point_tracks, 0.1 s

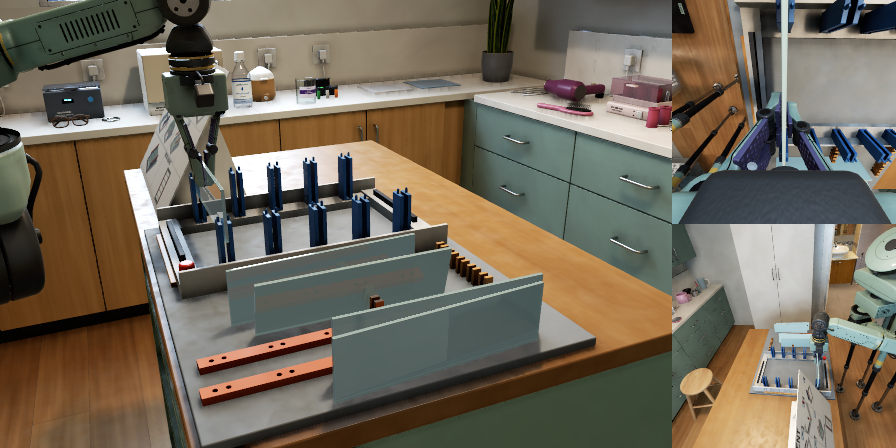R -200 -79 923, 2 93 37, 93 -16 34, 4. Base. Camera 405, -3 -93 -37
0: (194.3, 91.0, 0.878)
1: (194.8, 172.0, 0.919)
2: (211.0, 169.9, 0.927)
base: (0.000, 0.000, 0.000)

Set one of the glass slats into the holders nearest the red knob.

0: (195.8, 106.3, 0.886)
1: (197.9, 185.7, 0.927)
2: (211.1, 183.9, 0.934)
